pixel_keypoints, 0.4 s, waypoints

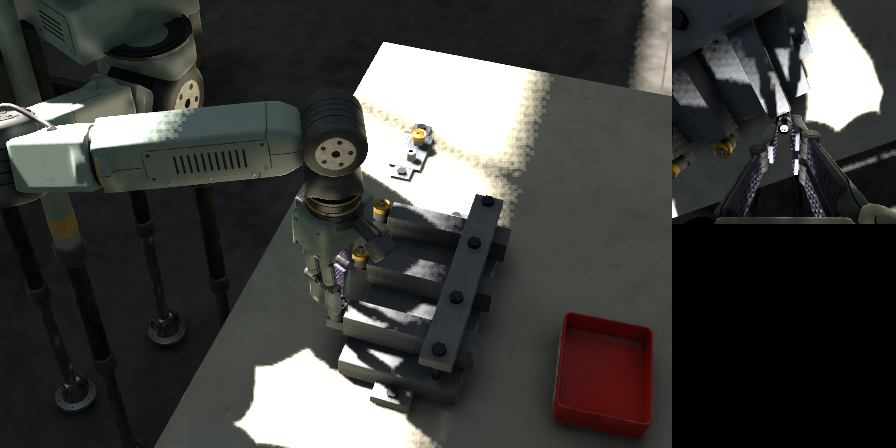R -3 80 1069, 0 71 70, -69 51 -52, 15. Base. Camera 895, 0 -72 -70

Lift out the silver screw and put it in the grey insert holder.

R501489501515595491488591512 B499500500
